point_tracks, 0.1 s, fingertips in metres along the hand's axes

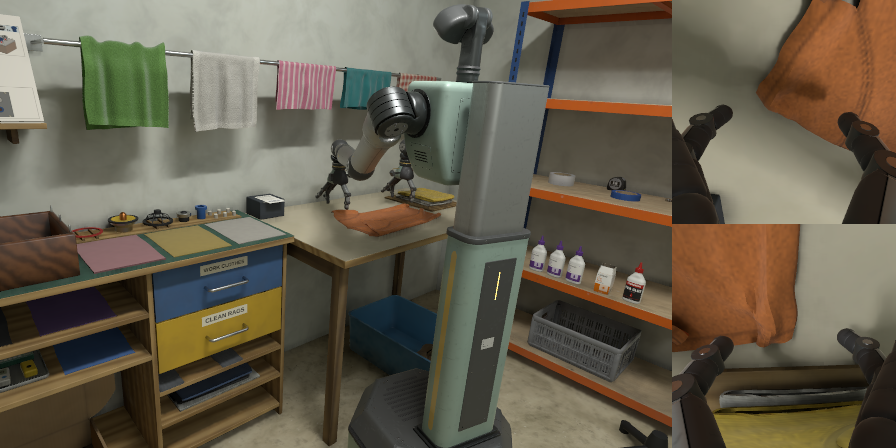R 311 -130 2116, -7 96 28, -70 -25 67, 93, tips 0 -56 145, 23 101 131, 0 55 147, -23 103 129. L 4 -92 1940, -6 96 29, 70 24 -67, 95, tips 0 59 145, 23 -101 131, 0 -54 146, -23 -102 130. Base. Camera 1286, 6 -96 -29
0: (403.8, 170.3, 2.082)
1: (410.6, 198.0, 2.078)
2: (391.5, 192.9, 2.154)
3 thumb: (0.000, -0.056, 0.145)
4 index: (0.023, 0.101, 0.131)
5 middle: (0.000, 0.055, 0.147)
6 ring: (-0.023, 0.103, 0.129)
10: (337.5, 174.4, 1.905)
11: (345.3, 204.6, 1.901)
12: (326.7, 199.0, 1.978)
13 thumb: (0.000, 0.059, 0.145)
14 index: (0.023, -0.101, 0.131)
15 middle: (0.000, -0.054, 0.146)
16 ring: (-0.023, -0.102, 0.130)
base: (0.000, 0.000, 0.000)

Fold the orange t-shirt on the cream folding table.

0: (403.9, 170.6, 2.082)
1: (409.8, 198.1, 2.082)
2: (392.5, 193.5, 2.151)
3 thumb: (0.000, -0.049, 0.145)
4 index: (0.023, 0.103, 0.128)
5 middle: (0.000, 0.052, 0.147)
10: (337.3, 174.9, 1.906)
11: (344.1, 204.7, 1.907)
12: (327.6, 199.7, 1.975)
13 thumb: (0.000, 0.049, 0.145)
14 index: (0.023, -0.103, 0.130)
15 middle: (0.000, -0.049, 0.146)
16 ring: (-0.023, -0.103, 0.130)
